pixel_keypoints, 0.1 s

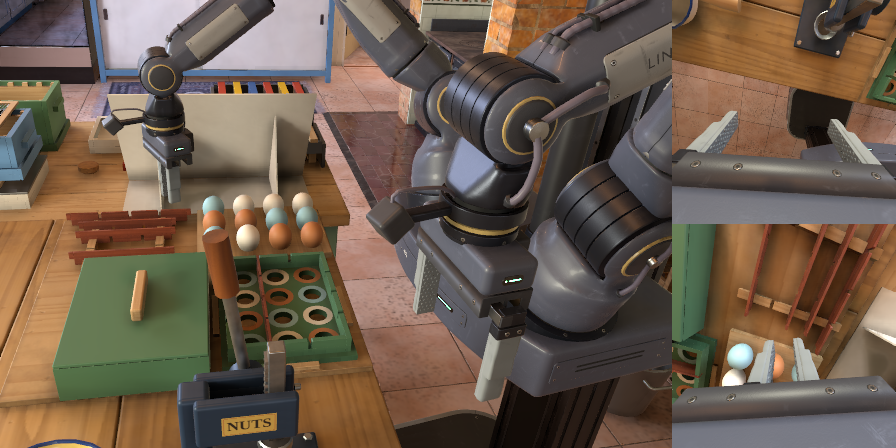R -302 -58 1093, -6 87 50, -58 -43 69, 22. L 109 107 553, -6 86 50, -33 -49 81, 110. Base. Camera 631, 6 -86 -50

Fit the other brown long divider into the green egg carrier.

R321353518329451515324438518 L639505500 B500500500
